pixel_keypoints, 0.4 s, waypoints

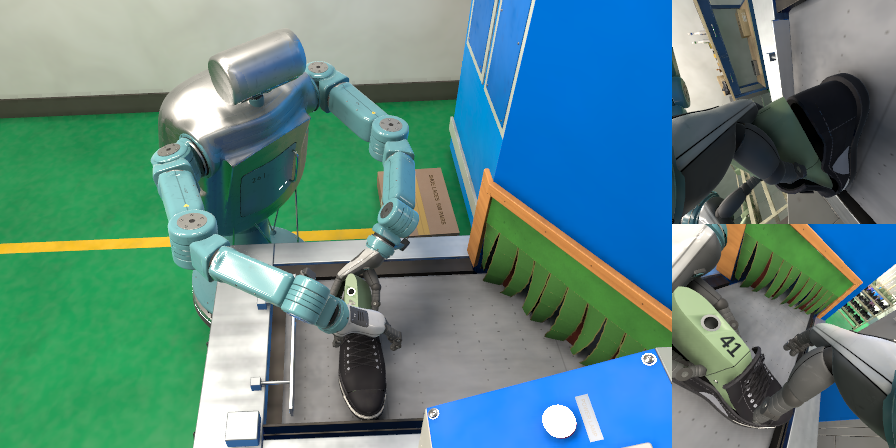R 58 236 1128, 3 62 78, 100 -3 -1, 96, tips 15 -10 124, 21 104 125, 4 104 125. L 47 191 1219, 6 99 -13, 98 -9 -19, 54, tips 17 -13 124, 22 -83 125, 4 -81 124. Camera 1135, -3 -69 -73

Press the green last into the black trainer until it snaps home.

R527628513498671513554664518t500501500i500500500m500500500 L518555497535637500508639497t503453484i499531493m501516496
